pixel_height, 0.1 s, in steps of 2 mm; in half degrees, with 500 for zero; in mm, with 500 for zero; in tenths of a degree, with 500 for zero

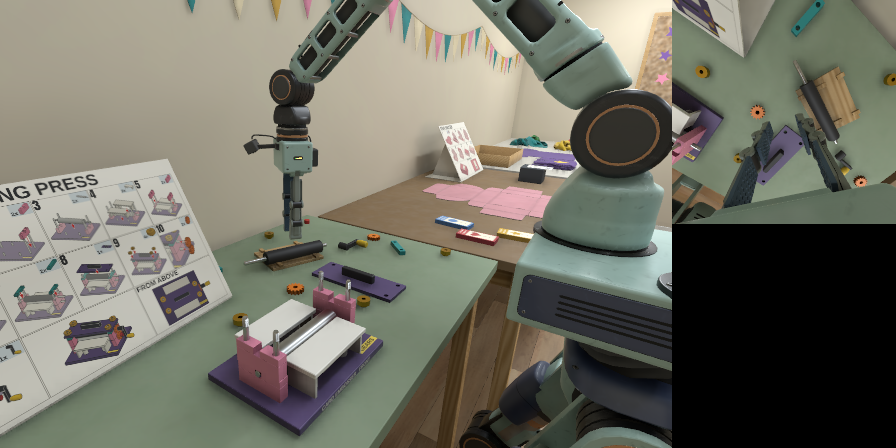R -87 279 792, -1 100 -1, -34 1 94, 42. Base. Camera 1203, 1 33 95, 100 -3 0

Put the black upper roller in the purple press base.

R294223455501485500500 B500500500
